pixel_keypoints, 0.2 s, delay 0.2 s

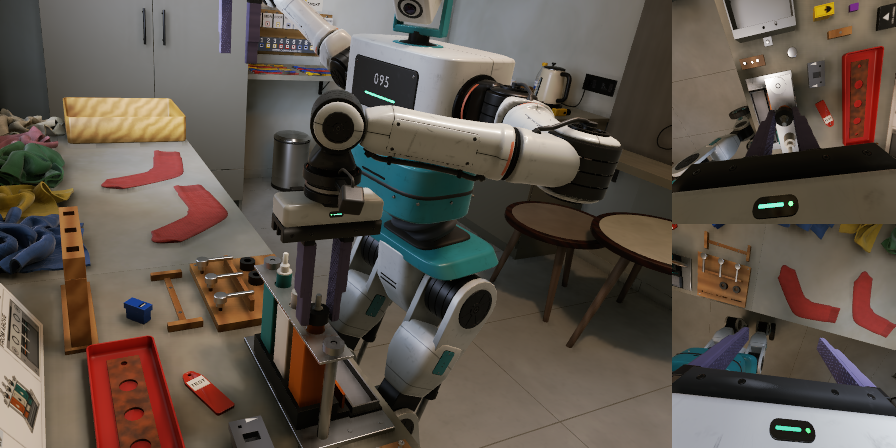R -213 -372 1218, -10 91 40, -53 -39 75, 128. L -24 116 748, -10 91 40, -92 7 -39, 31. Base. Camera 1362, 10 -91 -40

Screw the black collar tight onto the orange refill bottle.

R403154499 L489506502474624520487633480 B500500500
